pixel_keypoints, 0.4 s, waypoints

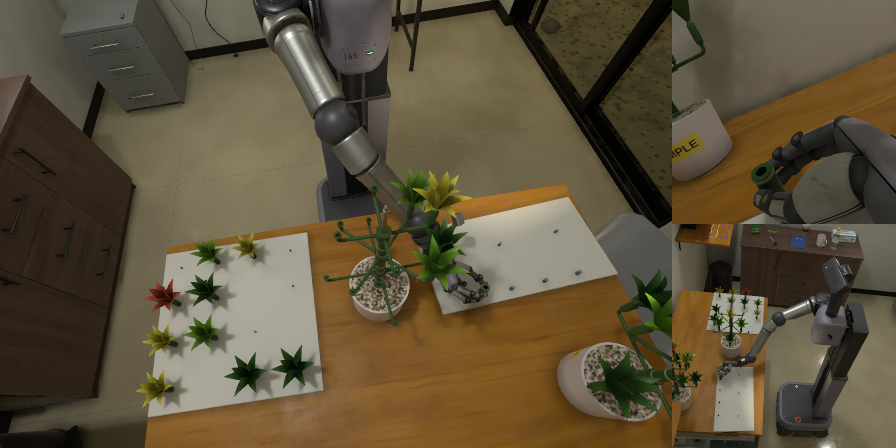R 320 144 742, 91 41 4, -36 84 -41, 12, tips 12 25 104, 20 49 105, 5 51 105, -8 34 53. Base. Camera 807, -9 -47 -88

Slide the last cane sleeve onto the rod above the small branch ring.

R598554455650582453648595459t501509498i499496499m500495499r500500497 B500500500
